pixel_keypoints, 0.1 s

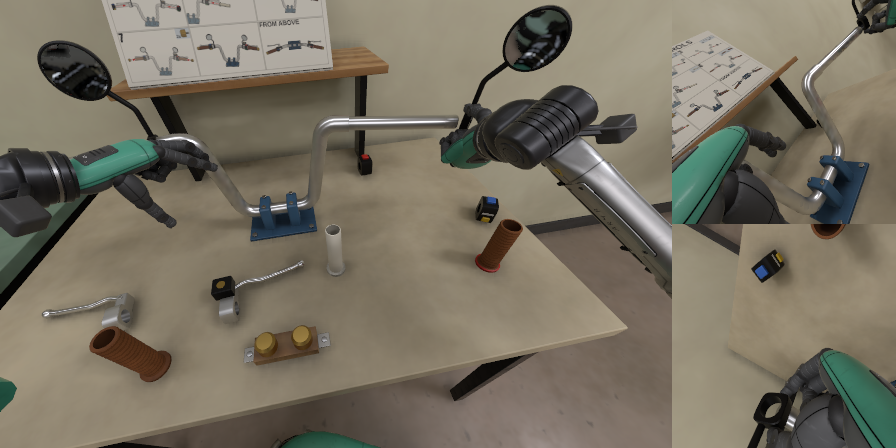R 238 -185 449, 4 -79 61, 6 61 79, 19, tips 12 24 124, 14 69 125, 6 45 63, -10 43 56, -22 42 51. L -246 -53 409, 30 34 89, -47 87 -17, 96, tips 15 10 124, 24 -103 125, 7 -103 125, -10 -40 66, -22 -39 60. Base. Head 14 34. Camera 460, -5 -71 -71

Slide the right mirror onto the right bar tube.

R653410499631339515626356488t503530490i506468487m500500500r500499500l501499501 L272384499t500500501i500500500m500499500r500500500l500500500 B500500500
